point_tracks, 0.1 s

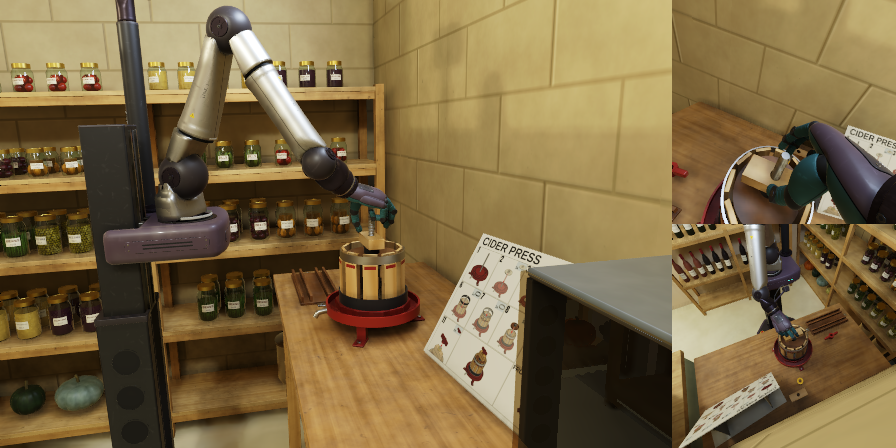R 91 1 1205, 11 82 56, 96 -22 14, 53, tips 15 13 125, 24 81 126, 6 80 125, -10 41 64, -22 39 57. Base. Camera 515, -3 -98 -20
0: (367.7, 182.0, 1.138)
1: (357.3, 226.8, 1.200)
2: (384.9, 220.3, 1.210)
3: (0.015, 0.013, 0.125)
4: (0.024, 0.081, 0.126)
5: (0.006, 0.080, 0.125)
6: (-0.010, 0.041, 0.064)
7: (-0.022, 0.039, 0.057)
base: (0.000, 0.000, 0.000)

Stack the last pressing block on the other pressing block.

0: (372.1, 159.6, 1.136)
1: (366.7, 206.3, 1.198)
2: (393.5, 196.9, 1.207)
3: (0.016, 0.013, 0.125)
5: (0.006, 0.081, 0.125)
7: (-0.021, 0.039, 0.059)
